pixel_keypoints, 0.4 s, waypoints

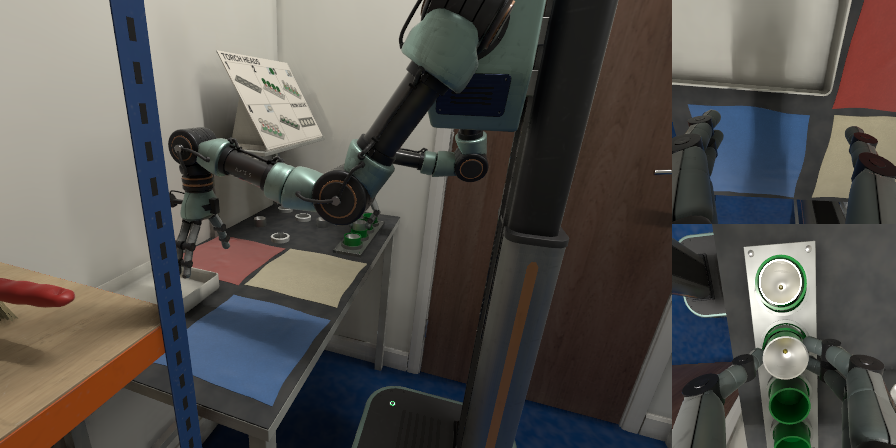R 80 -3 1200, -8 98 20, -93 -14 33, 38, tips 0 -28 145, 12 28 147, -12 28 147. L -283 68 786, -3 94 34, 32 -31 90, 126, tips 0 75 145, 12 -74 147, -12 -74 147. Base. Camera 1216, 3 -94 -34

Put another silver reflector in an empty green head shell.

R526443499532499499514495501t500495500i500505500m500505500 L364466499389527499346567499
